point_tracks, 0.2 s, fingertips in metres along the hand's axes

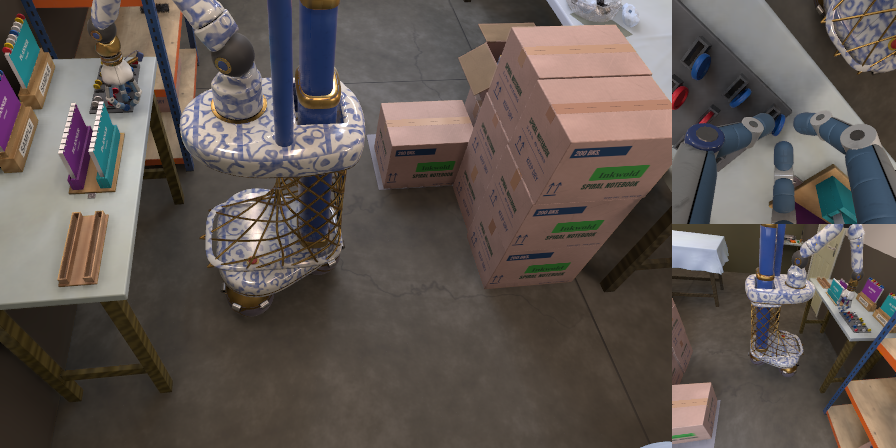R -654 -383 1614, -6 60 80, 41 74 -53, 20, tips 0 -18 147, 16 9 147, -16 9 146. Base. Camera 1915, 6 -59 -80
0: (114.5, 68.0, 1.518)
1: (124.2, 96.3, 1.625)
2: (126.7, 104.3, 1.603)
3 thumb: (0.000, -0.018, 0.147)
4 index: (0.016, 0.009, 0.147)
5 middle: (-0.016, 0.009, 0.146)
base: (0.000, 0.000, 0.000)

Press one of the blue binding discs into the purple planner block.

0: (116.0, 71.4, 1.528)
1: (125.5, 99.3, 1.635)
2: (128.0, 107.3, 1.613)
3 thumb: (0.000, -0.018, 0.146)
4 index: (0.016, 0.008, 0.147)
5 middle: (-0.015, 0.009, 0.146)
